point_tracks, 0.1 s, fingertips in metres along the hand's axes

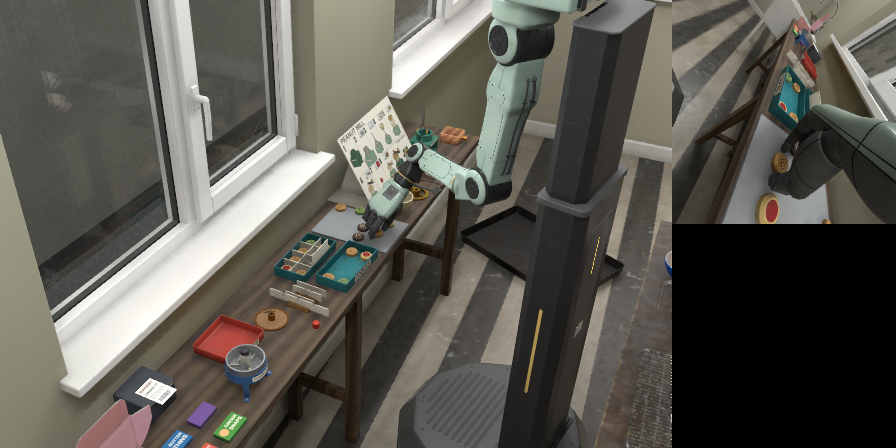R 131 20 2307, -22 68 70, -68 41 -61, 24, tips 19 26 149, 20 86 150, 8 52 90, -13 49 80. Camera 1321, -1 -83 -55
0: (388.6, 202.1, 2.223)
1: (382.5, 226.5, 2.320)
2: (373.2, 232.5, 2.293)
3 thumb: (0.019, 0.026, 0.149)
4 index: (0.020, 0.086, 0.150)
5 middle: (0.008, 0.052, 0.090)
6 ring: (-0.013, 0.049, 0.080)

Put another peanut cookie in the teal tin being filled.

0: (388.6, 202.4, 2.223)
1: (381.5, 227.5, 2.318)
2: (374.3, 232.1, 2.297)
3 thumb: (0.019, 0.033, 0.149)
4 index: (0.020, 0.080, 0.150)
5 middle: (0.008, 0.053, 0.090)
